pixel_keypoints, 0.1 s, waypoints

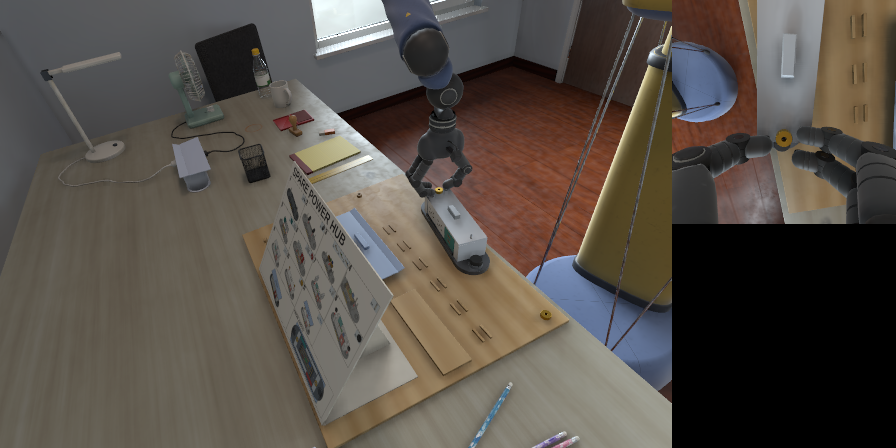R 263 -87 1013, 11 76 64, -98 21 -8, 24, tips 0 -24 159, 15 23 160, -15 22 160. Camera 707, -13 -75 -65

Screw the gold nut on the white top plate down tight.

R603386498607442505593454487t500501500i500499500m500501500
